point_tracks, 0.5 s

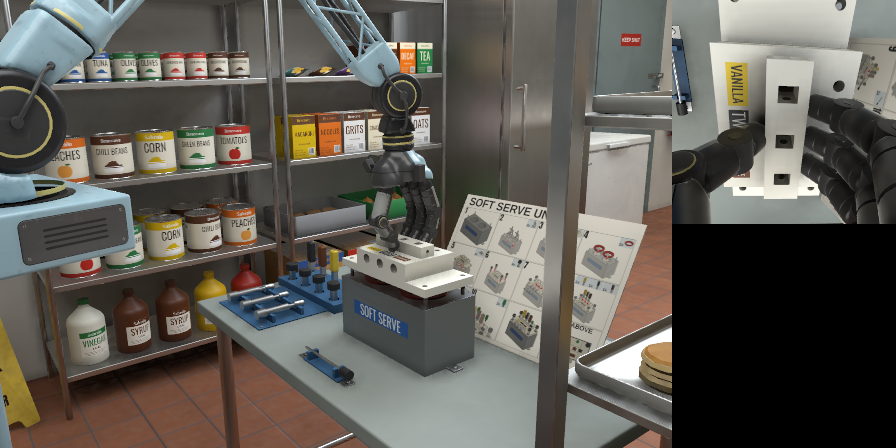R 134 27 1168, 8 96 26, 82 -22 53, 28, tips 0 -26 176, 30 25 178, 0 25 178, -30 25 179. Base. Camera 527, -3 -97 -23
0: (399.2, 177.0, 1.137)
1: (393.3, 239.3, 1.156)
2: (411.5, 233.8, 1.181)
3: (0.000, -0.026, 0.176)
4: (0.030, 0.025, 0.178)
5: (0.000, 0.025, 0.178)
6: (-0.030, 0.025, 0.179)
base: (0.000, 0.000, 0.000)

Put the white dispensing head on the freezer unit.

0: (399.3, 182.6, 1.138)
1: (396.3, 243.8, 1.161)
2: (408.9, 239.9, 1.179)
3: (0.000, 0.002, 0.164)
4: (0.030, 0.010, 0.173)
5: (0.000, 0.008, 0.173)
6: (-0.030, 0.007, 0.173)
